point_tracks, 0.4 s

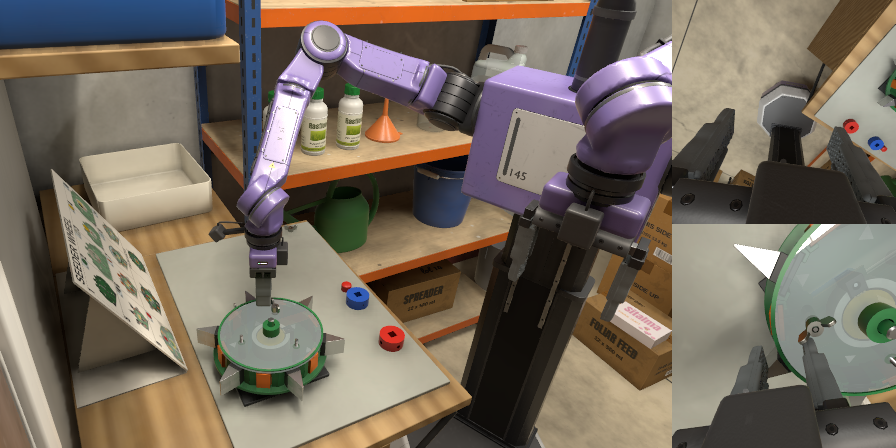R -144 137 1034, -7 85 52, 8 52 -85, 37. L 258 71 589, -7 85 52, -79 -36 49, 94. Base. Camera 770, 7 -85 -52
0: (262.5, 241.7, 0.972)
1: (263.5, 282.9, 1.058)
2: (262.5, 300.9, 1.010)
10: (596.3, 192.0, 0.526)
11: (513.3, 264.9, 0.617)
12: (614.4, 307.1, 0.561)
base: (0.000, 0.000, 0.000)

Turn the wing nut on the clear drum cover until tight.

0: (288.1, 243.9, 0.971)
1: (284.9, 284.8, 1.057)
2: (288.6, 302.7, 1.011)
10: (596.7, 191.3, 0.527)
11: (513.8, 264.3, 0.617)
12: (614.8, 306.5, 0.561)
base: (0.000, 0.000, -0.001)
